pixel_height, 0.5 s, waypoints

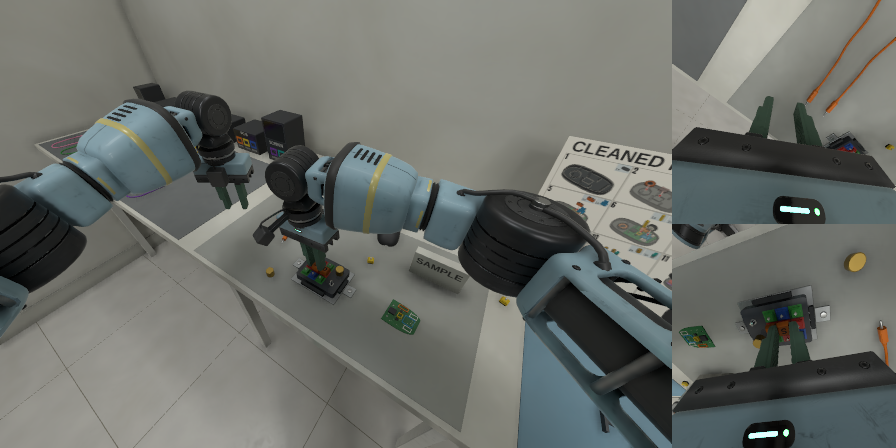R -43 408 319, 11 99 -7, -82 14 55, 16. L -242 359 459, 0 100 1, 100 0 0, 30. Base. Head 0 43. Camera 457, 0 68 73, 100 0 0

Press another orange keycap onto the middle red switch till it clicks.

R316259050500500499498 L235202097 B500500500 E500500
